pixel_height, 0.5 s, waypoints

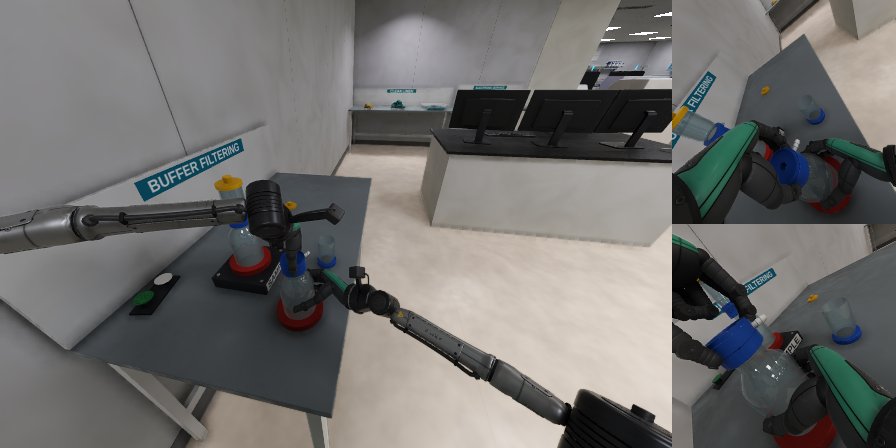R -102 461 383, -93 34 -13, -14 1 99, 79, tips 15 1 125, 21 94 125, 4 95 125, -13 95 121, -27 92 108. L -101 350 386, -1 100 1, 10 1 -99, 47, tips 16 -13 124, 23 -74 125, 6 -76 124, -10 -43 56, -22 -42 50. Base. Camera 534, -1 55 84, 100 1 0

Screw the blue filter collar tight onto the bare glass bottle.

R297292073500500500485t502531499i499483501m500490500r500495501l500499501 L294261180498613499485t501470494i498514497m501515496r500500500l500500500 B500500500
